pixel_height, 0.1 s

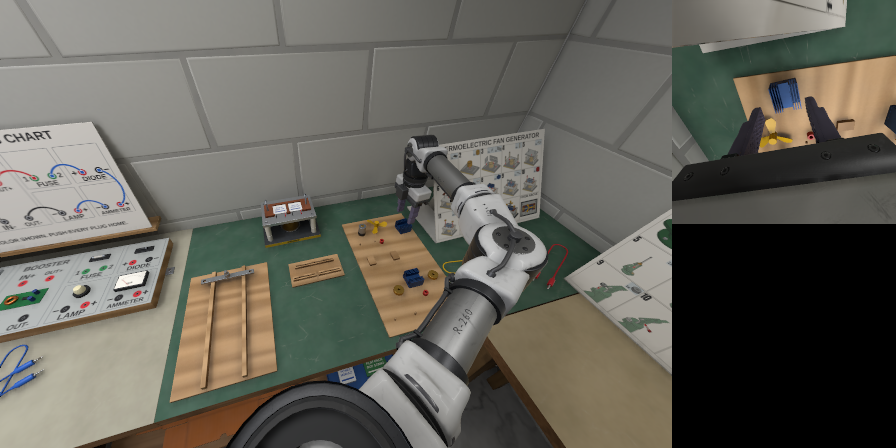R 224 522 596, 0 100 0, 36 0 -93, 52. Base. Camera 588, 0 69 72, 100 0 0

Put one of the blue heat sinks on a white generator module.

R405214062500500500500
